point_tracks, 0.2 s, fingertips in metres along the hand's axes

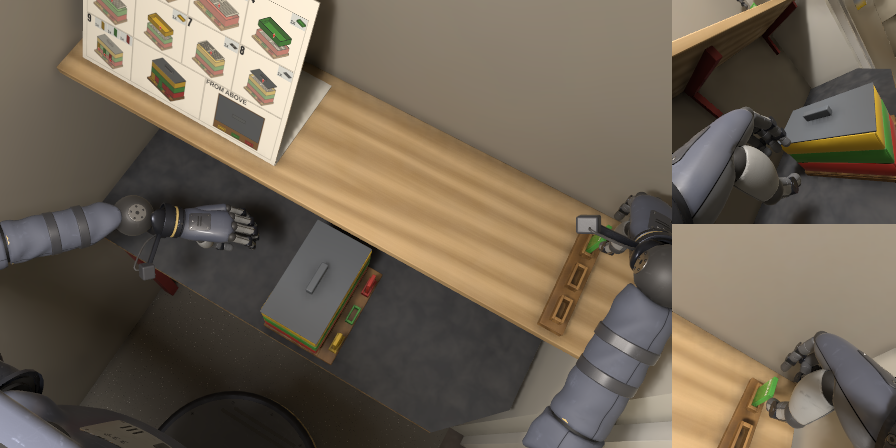R 421 10 916, -3 23 97, 51 -83 21, 24, tips 15 20 124, 15 75 126, 6 43 74, -10 40 66, -21 39 60. L -194 42 1217, 38 31 87, -92 16 35, 37, tips 15 -21 124, 21 -73 125, 4 -73 125, -13 -73 122, -28 -75 109. Base. Camera 2115, 3 -35 -94
0: (656.2, 209.8, 0.799)
1: (606.6, 241.7, 0.912)
2: (618.7, 217.2, 0.921)
3 thumb: (0.015, 0.020, 0.124)
4 index: (0.015, 0.075, 0.126)
5 middle: (0.006, 0.043, 0.074)
6 ring: (-0.010, 0.040, 0.066)
7 little: (-0.021, 0.039, 0.060)
10: (204.5, 225.9, 1.113)
11: (226.3, 246.1, 1.227)
12: (250.9, 241.9, 1.208)
13 thumb: (0.015, -0.021, 0.124)
14 index: (0.021, -0.073, 0.125)
15 middle: (0.004, -0.073, 0.125)
16 ring: (-0.013, -0.073, 0.122)
17 little: (-0.028, -0.075, 0.109)
base: (0.000, 0.000, 0.000)

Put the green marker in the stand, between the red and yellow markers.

0: (648.9, 214.9, 0.817)
1: (601.0, 245.8, 0.929)
2: (613.2, 221.2, 0.939)
3 thumb: (0.015, 0.019, 0.125)
5 middle: (0.006, 0.044, 0.074)
6 ring: (-0.010, 0.040, 0.065)
7 little: (-0.021, 0.038, 0.059)
10: (204.5, 226.0, 1.113)
11: (226.3, 246.1, 1.227)
12: (250.9, 242.0, 1.207)
